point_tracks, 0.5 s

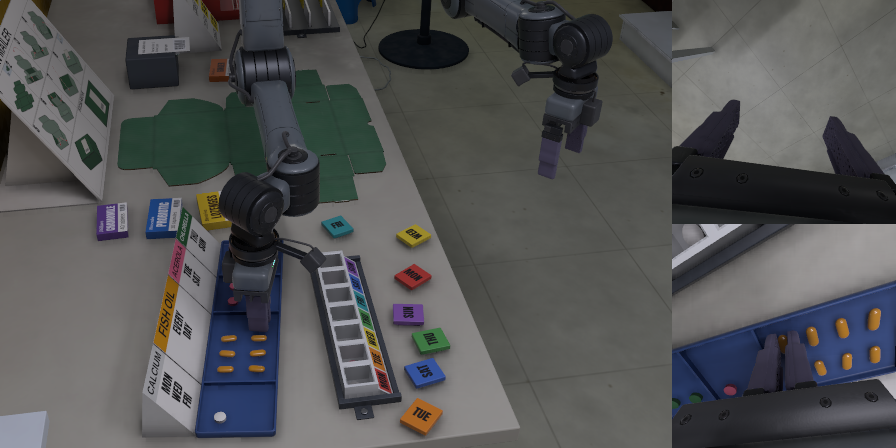R -114 141 1254, 0 81 59, -10 58 -81, 11. L 379 -113 1414, 0 81 59, 61 -47 64, 94. Base. Camera 1669, 0 -81 -59
0: (254.3, 254.3, 1.183)
1: (260.4, 310.8, 1.266)
2: (256.9, 324.7, 1.241)
10: (571.9, 91.4, 1.344)
11: (574.5, 141.9, 1.451)
12: (545.1, 170.1, 1.378)
base: (0.000, 0.000, 0.000)

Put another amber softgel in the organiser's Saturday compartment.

0: (259.6, 235.1, 1.174)
1: (262.8, 294.0, 1.255)
2: (264.6, 306.1, 1.233)
